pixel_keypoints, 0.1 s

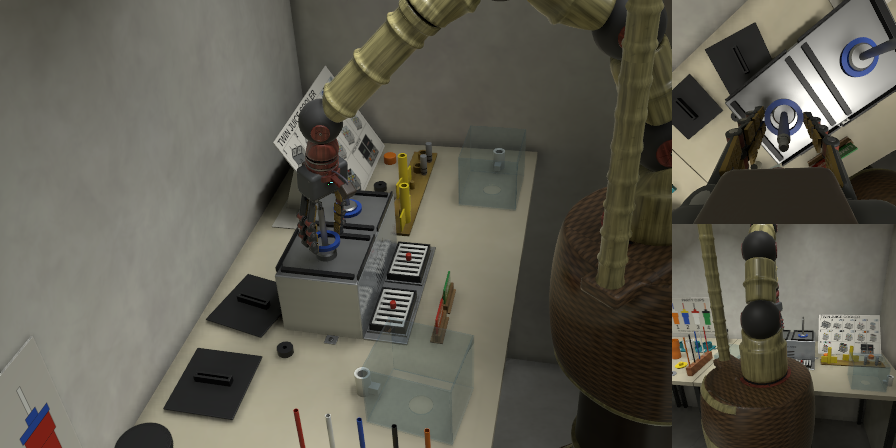R -24 19 1623, 1 75 67, 77 -43 47, 62. Base. Camera 1164, -10 -81 -58

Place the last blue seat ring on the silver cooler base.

R486448502473528503502504501 B500500500
